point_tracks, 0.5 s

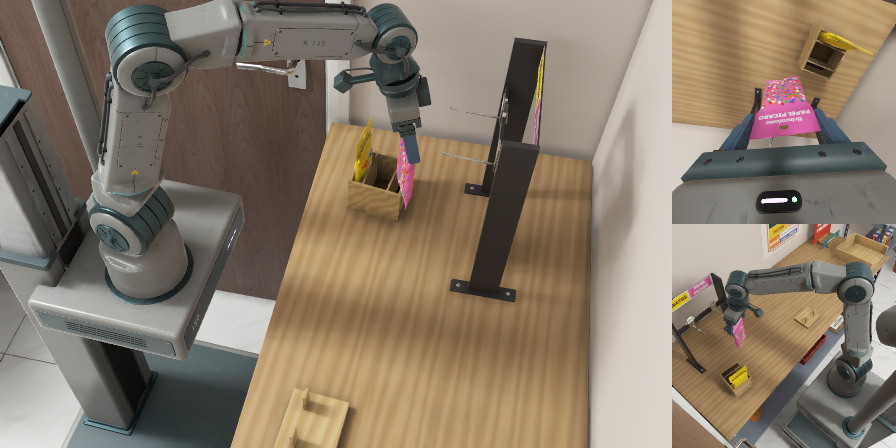R 126 -149 1328, 21 59 78, -7 -78 62, 85. Base. Camera 1256, 0 -62 -78
0: (398.1, 84.1, 1.235)
1: (412.7, 158.1, 1.296)
2: (405.0, 114.1, 1.361)
base: (0.000, 0.000, 0.000)

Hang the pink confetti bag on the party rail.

0: (415.7, 84.9, 1.229)
1: (418.5, 161.5, 1.287)
2: (430.9, 120.0, 1.347)
